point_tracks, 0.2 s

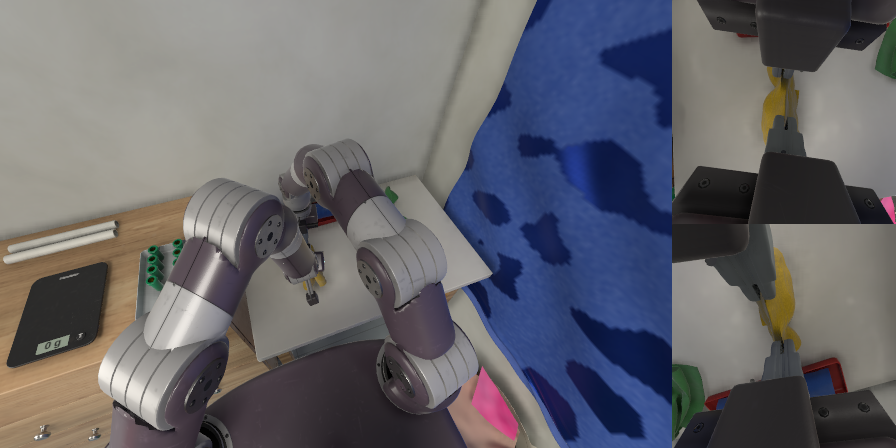R -99 44 856, 1 64 77, -99 11 -8, 2. L -81 103 804, -3 8 100, 100 -6 4, 2. Base. Head -20 52. Camera 832, 0 -61 -79
0: (298.1, 210.9, 0.764)
1: (306.2, 236.9, 0.857)
2: (298.8, 237.7, 0.855)
10: (303.3, 261.7, 0.684)
11: (310.5, 258.9, 0.804)
12: (302.7, 259.4, 0.803)
base: (0.000, 0.000, 0.000)
head: (-0.350, 0.908)

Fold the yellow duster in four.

0: (294.2, 214.2, 0.769)
1: (302.2, 239.5, 0.863)
2: (295.5, 240.3, 0.861)
10: (298.3, 265.0, 0.689)
11: (306.1, 261.9, 0.809)
12: (298.9, 262.3, 0.809)
